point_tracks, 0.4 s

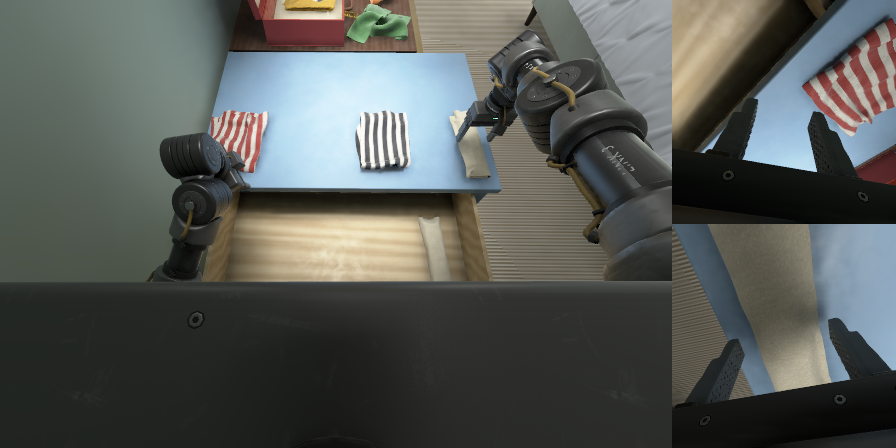R 415 -260 821, 0 34 94, -100 1 0, 82. L -241 -119 683, 4 -1 100, -51 -86 1, 50. Base. Head 0 66. Camera 1488, 0 -41 -91
0: (495.9, 106.2, 0.708)
1: (491.0, 135.9, 0.821)
2: (456.7, 136.2, 0.821)
10: (215.2, 165.5, 0.563)
11: (231.0, 163.1, 0.683)
12: (245.1, 187.3, 0.683)
base: (0.000, 0.000, 0.000)
head: (-0.002, 1.153)

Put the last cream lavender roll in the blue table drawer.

0: (490.7, 113.5, 0.732)
1: (486.7, 141.4, 0.845)
2: (453.4, 141.6, 0.844)
